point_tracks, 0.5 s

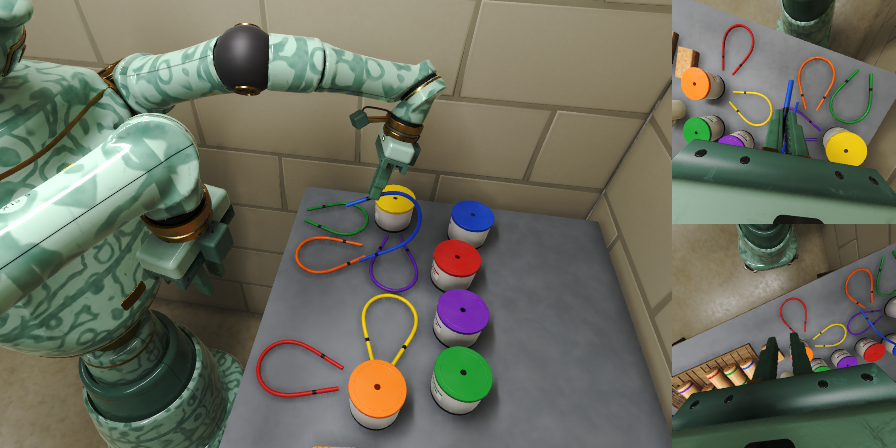R -162 69 552, 1 61 79, 34 -75 57, 18. L 76 -63 832, -31 80 52, -1 -54 84, 6. Camera 805, 0 -69 -73
0: (181.9, 219.0, 0.457)
1: (201.4, 288.7, 0.541)
2: (216.5, 264.4, 0.563)
10: (397.8, 134.5, 0.770)
11: (373.6, 187.3, 0.843)
12: (374.7, 193.8, 0.821)

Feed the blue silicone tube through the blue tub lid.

0: (181.5, 219.1, 0.457)
1: (201.1, 288.9, 0.541)
2: (216.2, 264.5, 0.563)
10: (408.1, 102.7, 0.810)
11: (417.0, 156.5, 0.884)
12: (418.2, 160.9, 0.867)
